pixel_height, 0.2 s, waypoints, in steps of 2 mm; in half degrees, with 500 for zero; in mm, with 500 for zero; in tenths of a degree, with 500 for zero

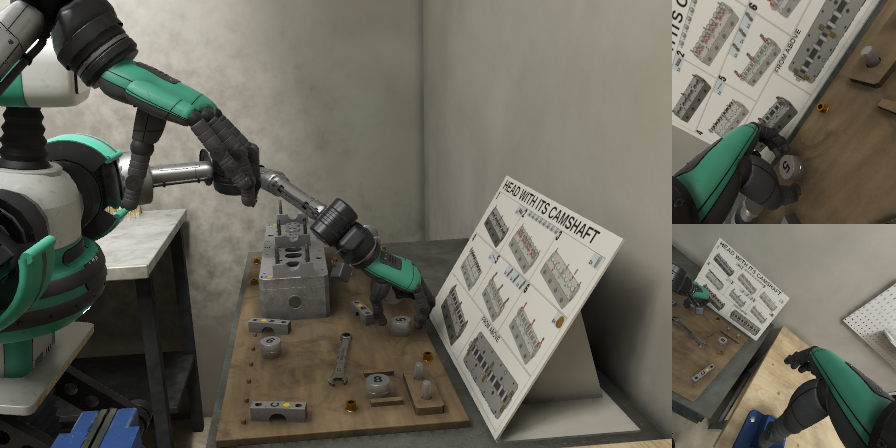R -152 127 615, 1 100 0, 100 -1 7, 96, tips 15 -12 123, 21 106 124, 4 106 125, -13 107 122, -28 104 102. L 93 453 1028, 3 95 30, -99 0 11, 47, tips 15 -16 125, 24 -78 126, 6 -78 125, -10 -40 66, -21 -39 59. Base. Camera 1341, -1 26 97, 100 5 0

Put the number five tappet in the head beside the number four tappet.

R189193607500501501500t500500500 L400319444499499500483t500491500i500511500m500509500l500500498 B500500500
